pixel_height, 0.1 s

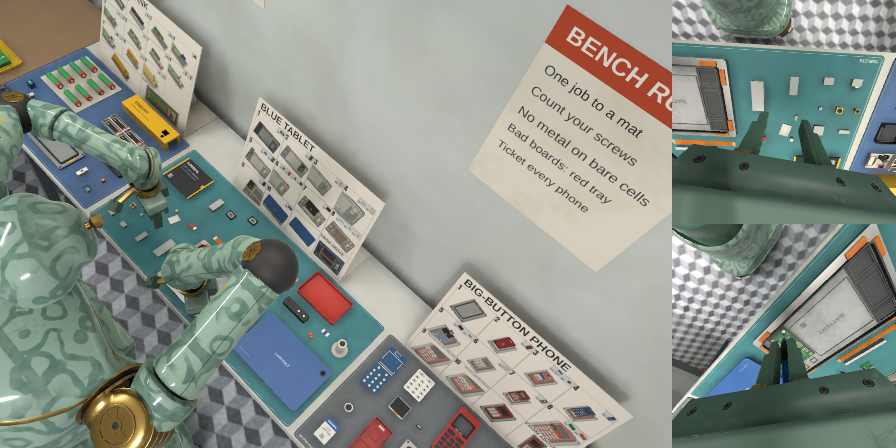R -123 1209 516, 15 99 4, -23 0 97, 11. L -278 1197 740, 0 100 0, -59 0 81, 43. Base. Camera 1282, 13 84 53, 99 -15 0

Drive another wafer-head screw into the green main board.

R204306073500445500489 L152216085 B500500500
